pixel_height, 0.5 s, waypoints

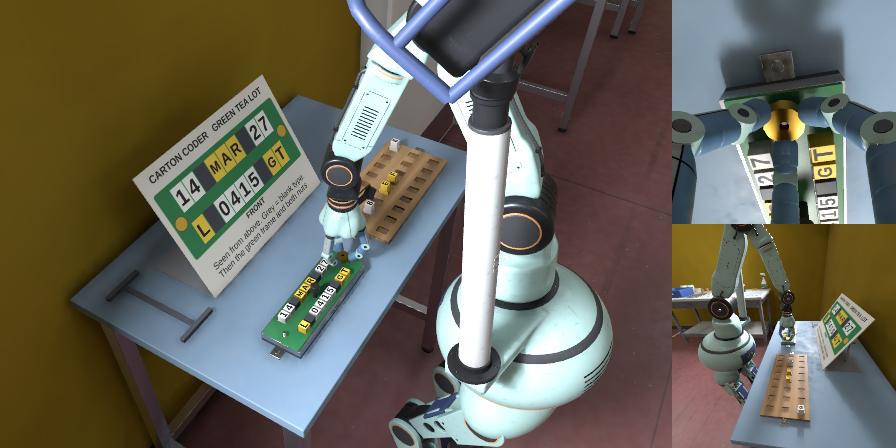R 12 1002 909, 1 100 0, 34 0 -94, 22, tips 0 -18 146, 17 9 146, -16 11 146. Base. Camera 1049, 0 71 71, 100 0 0

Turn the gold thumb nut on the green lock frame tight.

R342253048500625501485t500512495i484492491m514489491
